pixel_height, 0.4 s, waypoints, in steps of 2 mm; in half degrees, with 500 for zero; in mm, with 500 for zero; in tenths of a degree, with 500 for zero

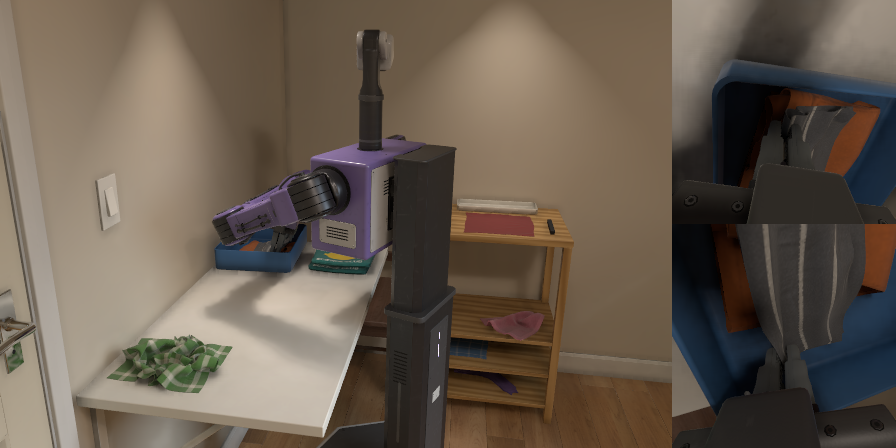R -170 711 2064, -27 96 4, -95 -27 13, 9. L -197 688 1869, -27 96 4, -95 -27 13, 8. Base. Camera 1526, 0 31 95, 100 0 0

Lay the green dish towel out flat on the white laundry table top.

R289235409500500500519 L276248420500500500520 B501500500
